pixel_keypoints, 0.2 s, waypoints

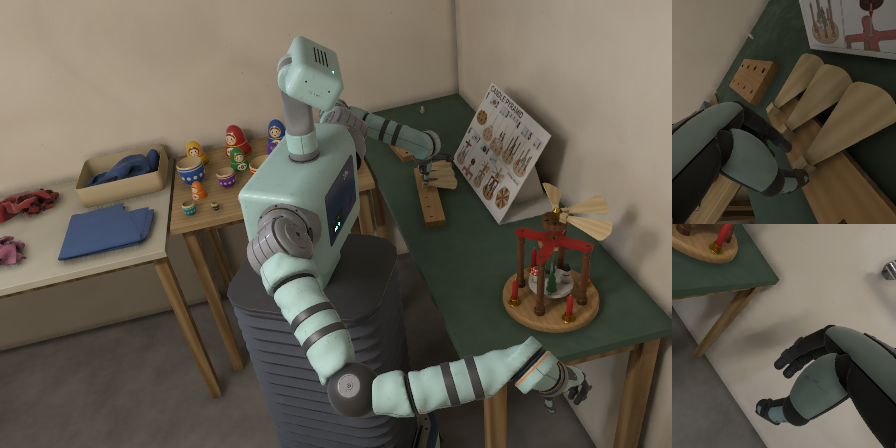R 417 327 1097, 15 81 57, 89 -36 27, 35, tips 12 15 104, 18 63 106, 4 63 105. L 291 -149 1955, 8 81 58, 1 58 -82, 13, tips 13 -21 104, 13 -58 105, 5 -36 62. Base. Camera 1897, -16 -81 -57

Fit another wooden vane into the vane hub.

R729698500714773501735755499t500500500i500500500m500500500 L587387504588439506587433502t500495500i500505500m500500500 B500500500
